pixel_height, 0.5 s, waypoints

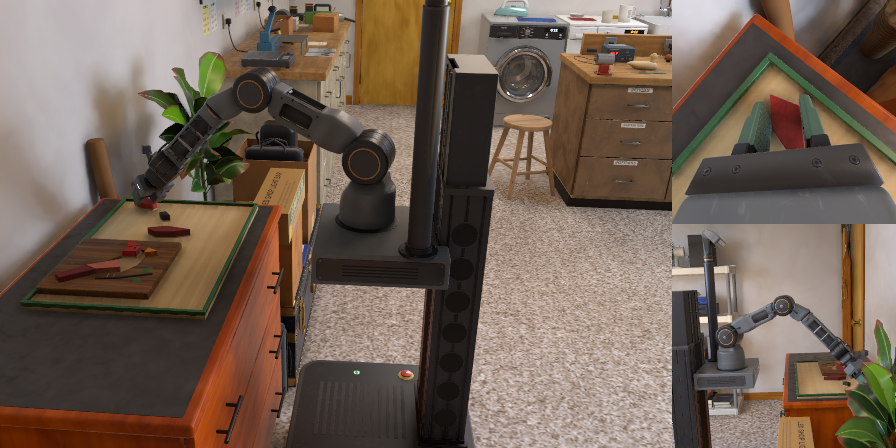R -535 705 1746, -53 67 53, 71 0 71, 36. Base. Camera 755, 1 41 91, 100 -1 0

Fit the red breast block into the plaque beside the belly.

R138189094498463492496 B500500501
